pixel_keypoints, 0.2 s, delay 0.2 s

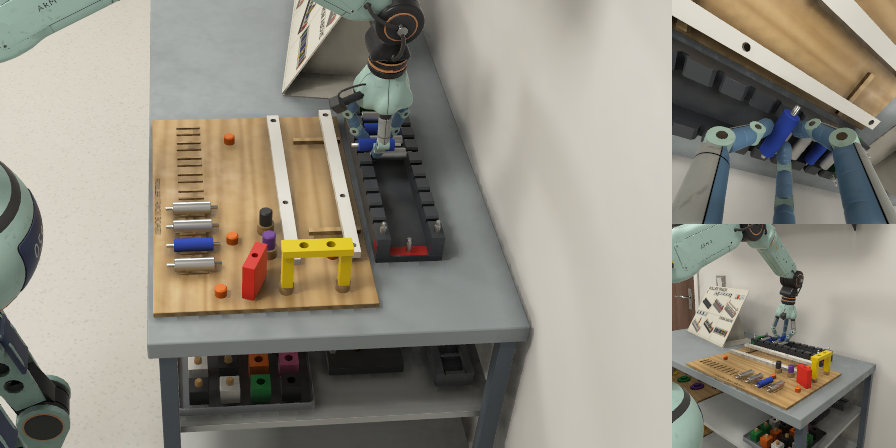R 63 -134 1778, -9 68 72, -11 -73 67, 22, tips 0 -22 147, 15 9 145, -15 9 145. Base. Camera 1951, 6 -77 -63

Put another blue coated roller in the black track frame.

R564308502556402506553384500t500510496i499493498m500493499 B500500500
